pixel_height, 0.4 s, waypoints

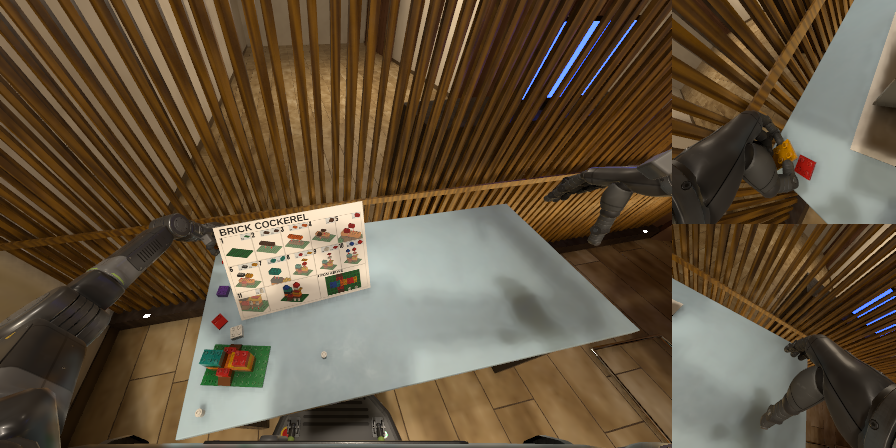R 469 313 316, 0 100 0, 0 0 100, 96, tips 15 -12 123, 21 106 124, 4 106 125, -13 107 122, -28 104 102. L -406 654 498, -2 100 -4, -37 -4 -93, 15, tips 18 -25 107, 17 -66 108, 6 -44 64, -10 -41 58, -21 -40 52. Base. Head 0 46. Camera 706, 0 73 68, 100 0 0

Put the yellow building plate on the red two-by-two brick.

R571215394500500500500 L199246105499520501485t499491496i501509496m500500500r499499499l500499499 B500500500 E500500
